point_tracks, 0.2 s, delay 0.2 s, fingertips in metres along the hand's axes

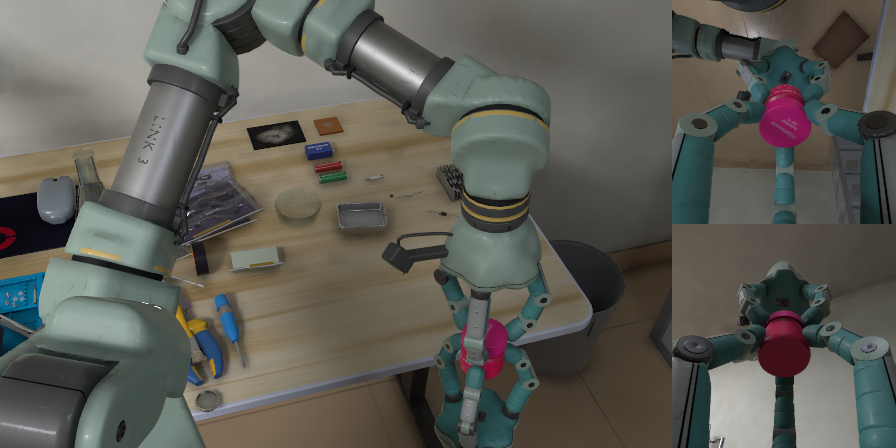R 152 140 839, -5 -80 -60, 37 -57 73, 35, tips 0 -25 146, 22 13 145, -22 13 146. L 150 111 816, 5 80 60, -63 -44 64, 38, tips 0 28 146, 22 -14 146, -24 -13 146. Camera 1661, 2 -72 -69
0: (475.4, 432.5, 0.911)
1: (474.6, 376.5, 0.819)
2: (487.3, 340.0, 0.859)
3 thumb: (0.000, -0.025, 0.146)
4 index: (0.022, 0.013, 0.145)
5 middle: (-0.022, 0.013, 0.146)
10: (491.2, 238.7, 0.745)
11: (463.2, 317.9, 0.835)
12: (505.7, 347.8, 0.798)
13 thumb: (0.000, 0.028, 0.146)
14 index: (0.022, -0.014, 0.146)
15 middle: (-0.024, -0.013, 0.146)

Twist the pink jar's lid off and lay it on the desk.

0: (475.1, 432.5, 0.910)
1: (476.0, 371.6, 0.824)
2: (485.3, 344.7, 0.853)
3 thumb: (0.000, -0.005, 0.137)
4 index: (0.002, -0.003, 0.134)
5 middle: (-0.001, -0.003, 0.134)
10: (490.6, 230.1, 0.739)
11: (463.6, 318.9, 0.819)
12: (504.3, 332.1, 0.801)
13 thumb: (0.000, 0.002, 0.133)
14 index: (-0.010, 0.005, 0.124)
15 middle: (0.009, 0.005, 0.125)
